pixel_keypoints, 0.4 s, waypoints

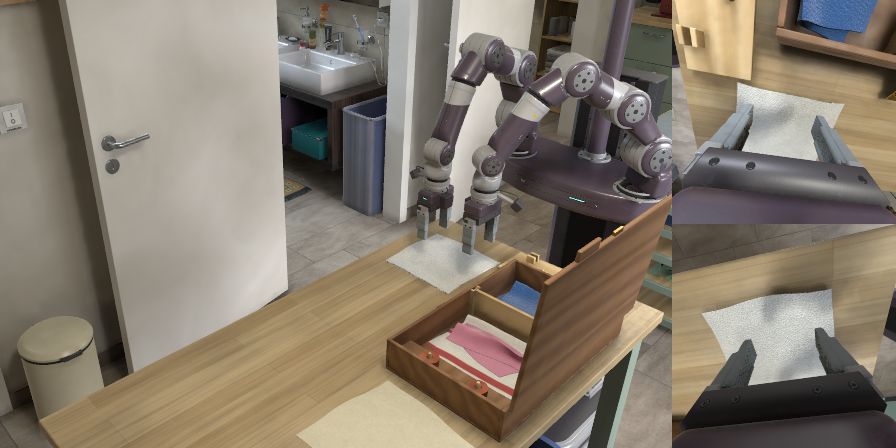R 265 12 1833, 0 88 47, 72 -33 61, 83. L 364 47 1715, 0 88 47, -72 32 -61, 82. Base. Camera 953, 0 -88 -47

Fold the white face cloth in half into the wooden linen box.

R588437499572506499597487499 L631465511614537511637518511 B500500500
